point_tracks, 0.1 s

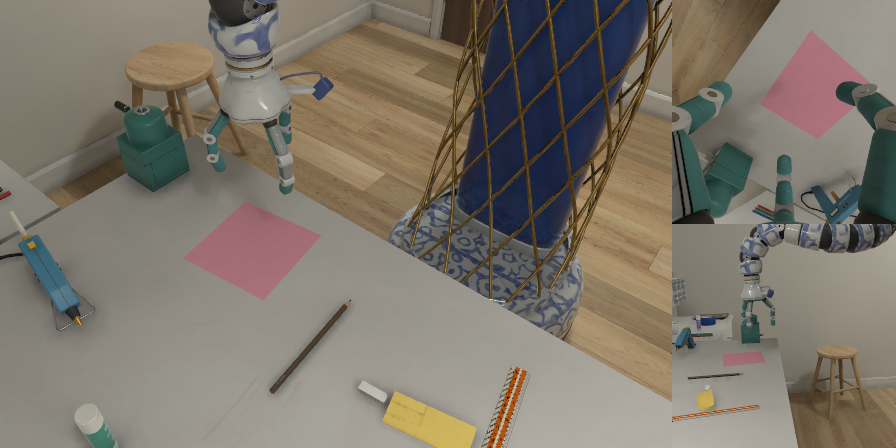R -104 -92 808, 2 69 72, -44 65 -61, 108, tips 0 -62 147, 54 31 147, -54 31 147. Camera 618, 1 -72 -69
0: (252.3, 87.3, 0.721)
1: (284.8, 134.7, 0.847)
2: (238.0, 186.7, 0.768)
3: (0.000, -0.062, 0.147)
4: (0.054, 0.031, 0.147)
5: (-0.054, 0.031, 0.147)

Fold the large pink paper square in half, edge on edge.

0: (263.2, 89.9, 0.726)
1: (297.5, 137.0, 0.850)
2: (245.5, 187.1, 0.776)
4: (0.054, 0.032, 0.147)
5: (-0.054, 0.032, 0.146)
